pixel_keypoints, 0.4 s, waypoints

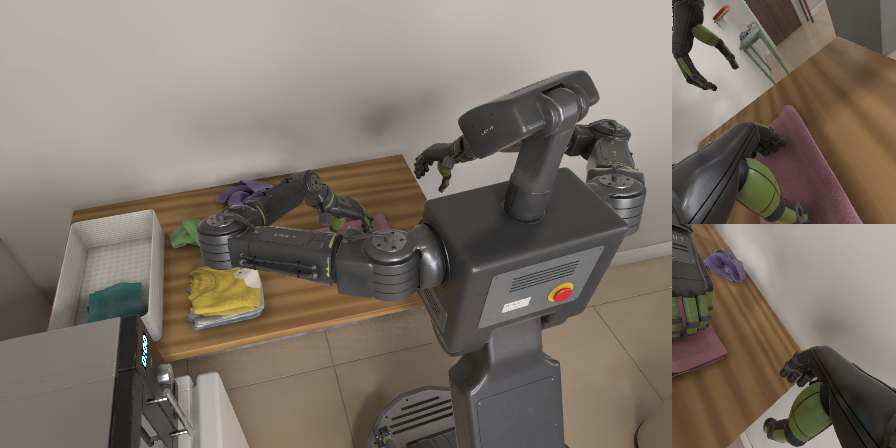R 253 -116 1300, -2 66 75, -68 -56 47, 58, tips 15 11 124, 21 83 125, 4 83 126, -12 84 121, -28 85 109. L 37 32 1292, 4 71 70, -95 24 -20, 83, tips 15 2 125, 21 -96 126, 4 -95 125, -13 -96 122, -28 -97 106. Base. Camera 1863, -3 -71 -71

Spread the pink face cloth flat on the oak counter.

R601382500605446499581422502t500500500i500500500m500500500r500500500l500501501 L512470504496526505529513503t500500500i500500500m500500500r500500500l500501500 B500500500
